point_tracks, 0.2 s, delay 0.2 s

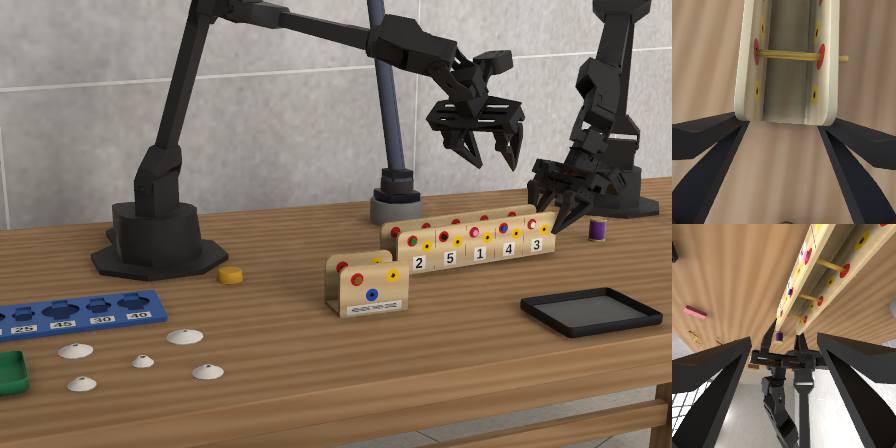R 245 -96 1256, 48 66 59, -71 -11 70, 60. L 356 0 1391, -43 90 3, -43 -23 87, 60. Camera 404, 1 -97 -26
0: (464.8, 102.0, 1.185)
1: (517.3, 161.7, 1.228)
2: (473.3, 158.6, 1.284)
10: (575.3, 158.7, 1.387)
11: (529.7, 217.4, 1.426)
12: (560.2, 228.3, 1.357)

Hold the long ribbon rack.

0: (472.9, 106.8, 1.196)
1: (525.2, 161.6, 1.246)
2: (476.4, 167.2, 1.290)
10: (573.2, 157.4, 1.402)
11: (529.7, 215.2, 1.443)
12: (552.1, 224.9, 1.379)
